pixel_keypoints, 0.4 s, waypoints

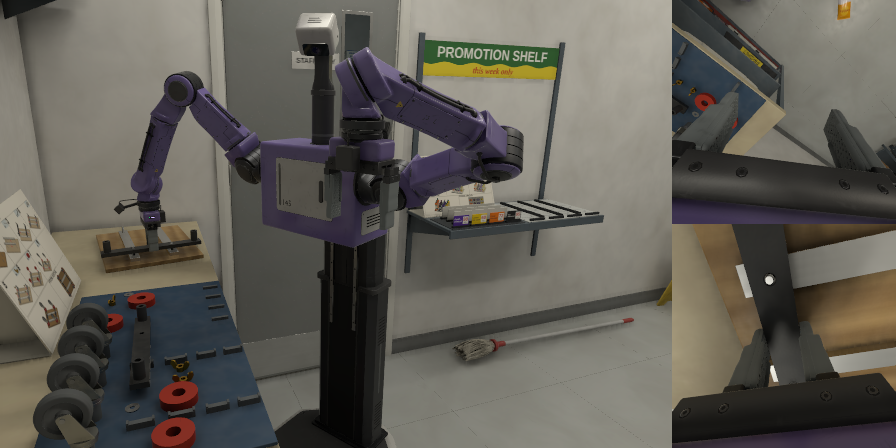R -604 71 1539, -2 96 27, -50 -24 83, 34. L 38 -14 755, -2 96 27, 79 18 -58, 94. Base. Camera 550, 2 -96 -27

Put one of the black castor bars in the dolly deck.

R314480501318535503317529498 L524374500 B500500500
